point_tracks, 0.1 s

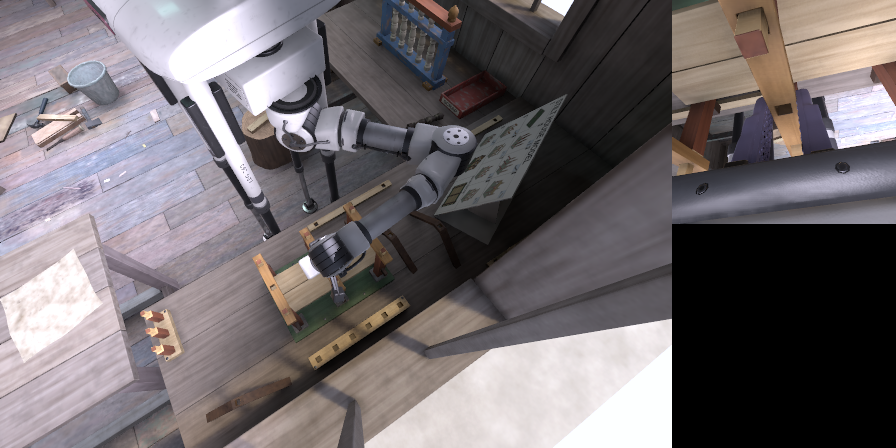R -37 89 789, -12 14 98, -85 50 -17, 23. Base. Camera 956, -6 -43 -90
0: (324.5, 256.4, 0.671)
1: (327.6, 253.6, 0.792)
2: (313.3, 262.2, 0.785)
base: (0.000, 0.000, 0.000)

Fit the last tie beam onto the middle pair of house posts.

0: (324.0, 256.4, 0.671)
1: (330.1, 252.1, 0.793)
2: (310.8, 263.8, 0.784)
